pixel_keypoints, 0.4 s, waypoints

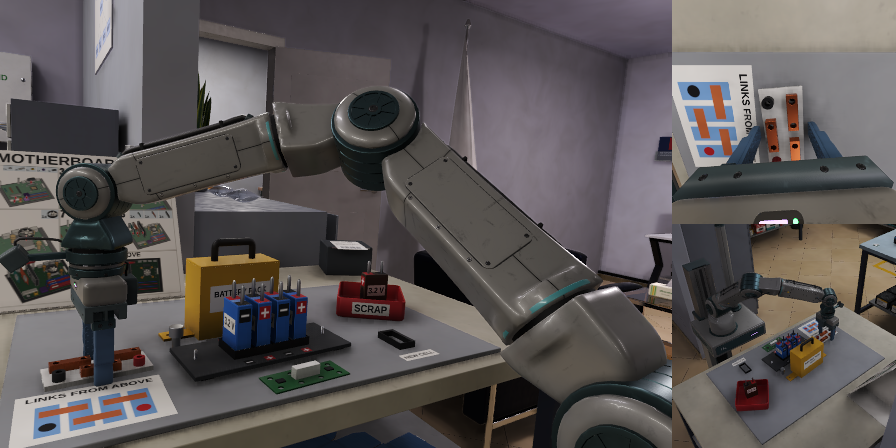R -310 181 596, -6 99 12, -60 -13 79, 67. Base. Camera 289, 6 -99 -12

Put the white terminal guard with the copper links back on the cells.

R262572500268722510257692492 B500500500
